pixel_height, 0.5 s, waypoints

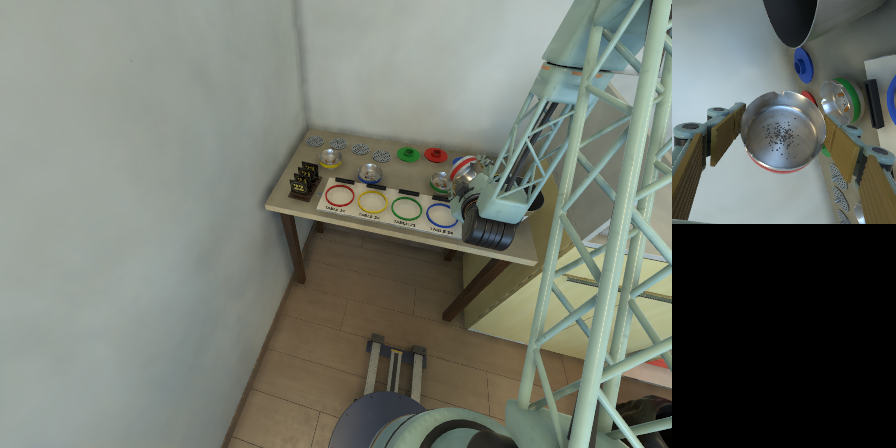R 435 579 664, 28 31 91, -48 87 -15, 99. Base. Camera 758, 0 79 62, 100 0 0

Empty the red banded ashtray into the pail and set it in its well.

R422176149469450436490 B500500500
